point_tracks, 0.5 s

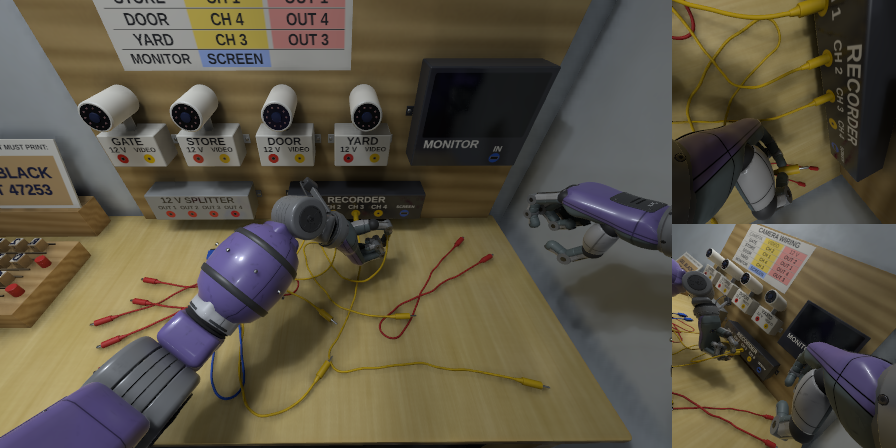R 309 19 431, -18 43 89, -40 -85 34, 13, tips 17 27 107, 17 66 108, 6 44 74, -10 40 66. L 115 22 581, 95 -16 25, 7 -71 -70, 0, tips 14 -34 106, 19 -55 108, 7 -45 63, -10 -43 55. Base. Head 0 43. Camera 515, 0 -74 -68
0: (621.2, 195.0, 0.325)
1: (543.9, 245.0, 0.426)
2: (530.2, 226.4, 0.437)
3: (0.017, 0.027, 0.107)
4: (0.017, 0.066, 0.108)
5: (0.006, 0.044, 0.074)
6: (-0.010, 0.040, 0.066)
10: (335.3, 243.9, 0.551)
11: (392.0, 230.1, 0.574)
12: (389.9, 236.9, 0.588)
13: (0.014, -0.034, 0.106)
14: (0.019, -0.055, 0.108)
15: (0.007, -0.045, 0.063)
16: (-0.010, -0.043, 0.055)
base: (0.000, 0.000, 0.000)
head: (-0.001, 0.742)

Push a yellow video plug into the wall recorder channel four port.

0: (621.2, 195.0, 0.325)
1: (544.0, 245.2, 0.426)
2: (530.1, 226.3, 0.437)
4: (0.018, 0.067, 0.108)
10: (335.5, 242.1, 0.602)
11: (383.4, 224.2, 0.638)
12: (382.5, 231.1, 0.650)
13: (0.018, -0.046, 0.101)
14: (0.021, -0.044, 0.102)
